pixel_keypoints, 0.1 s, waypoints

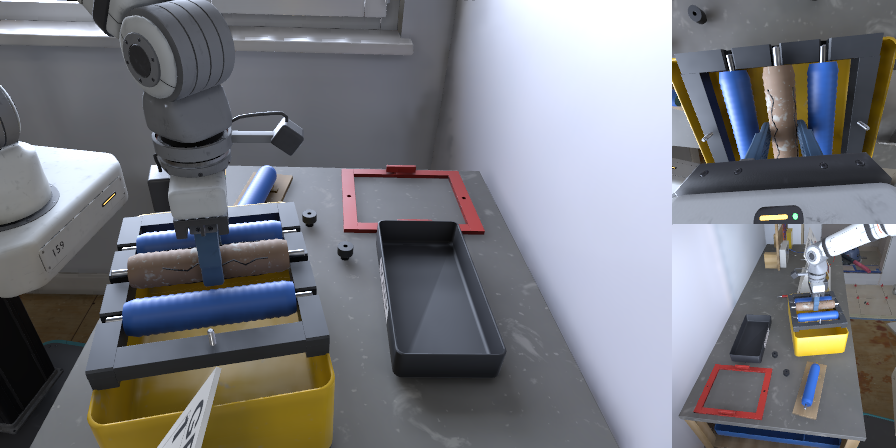R -134 39 519, -3 81 59, 21 58 -79, 37. Camera 482, 3 -82 -58

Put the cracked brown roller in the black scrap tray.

R393325459406481438404497492
